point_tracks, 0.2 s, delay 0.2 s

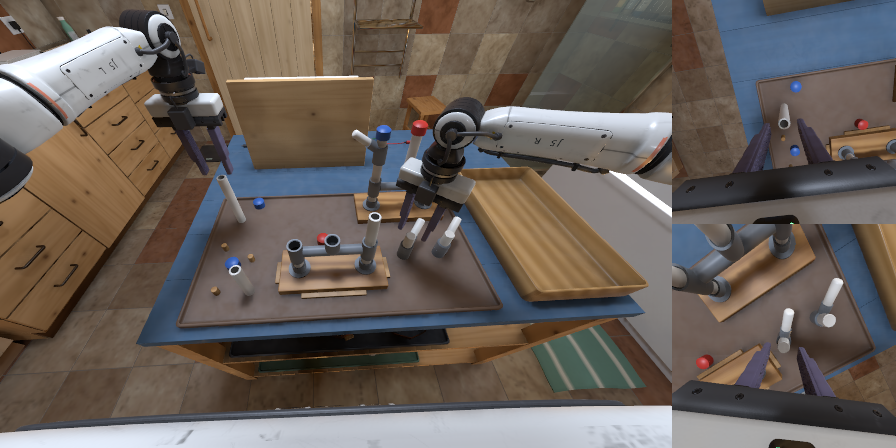R 189 13 542, 0 64 77, 80 46 -39, 49. L -299 -139 562, 0 64 76, 100 -4 4, 49. Base. Head -2 50. Camera 544, 0 -64 -77
0: (428.8, 190.8, 0.450)
1: (399.9, 221.7, 0.556)
2: (426.7, 235.0, 0.529)
10: (192.4, 119.8, 0.470)
11: (229.6, 167.0, 0.563)
12: (201.5, 167.9, 0.561)
base: (0.000, 0.000, 0.000)
head: (-0.033, 0.872)

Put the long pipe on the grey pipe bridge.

0: (423.8, 202.0, 0.476)
1: (397.1, 229.5, 0.581)
2: (422.5, 242.6, 0.554)
10: (192.4, 119.7, 0.470)
11: (229.6, 167.0, 0.563)
12: (201.5, 167.9, 0.560)
